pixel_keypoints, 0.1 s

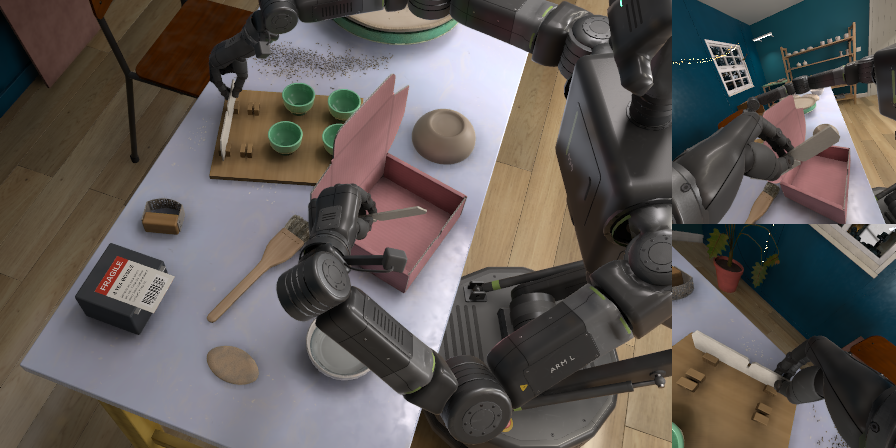R -225 -282 1428, -4 66 75, -100 -7 0, 0, tips 15 39 124, 24 52 125, 6 52 125, -10 40 59, -21 39 53. L 46 -13 1017, 38 7 92, 13 98 -13, 0, tips 15 -39 124, 24 -52 125, 6 -53 125, -10 -43 56, -22 -42 51. Base. Camera 1114, 4 -55 -83

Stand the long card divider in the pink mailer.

R388213481398287482388286482t502512496i498493497m500494497r500501499l500501499 L505483508529513508528495509t502484494i498509496m499507496r500500500l500500500 B500500500
